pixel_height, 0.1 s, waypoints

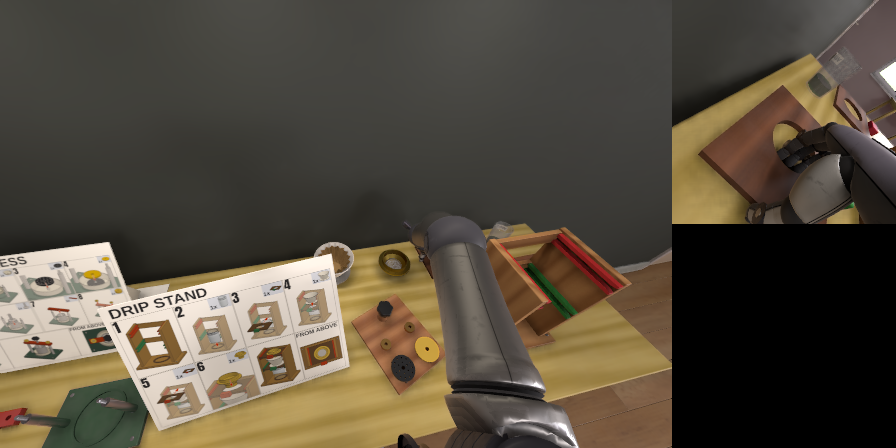R 331 684 498, -2 99 10, 98 0 20, 51, tips 13 6 104, 17 68 105, 3 71 105, -10 71 102. Base. Head -11 46. Camera 697, 0 72 70, 100 0 0

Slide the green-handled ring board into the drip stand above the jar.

R429257013500500500491t500503500i500497500m500495500r500498500 B500500500 E505498
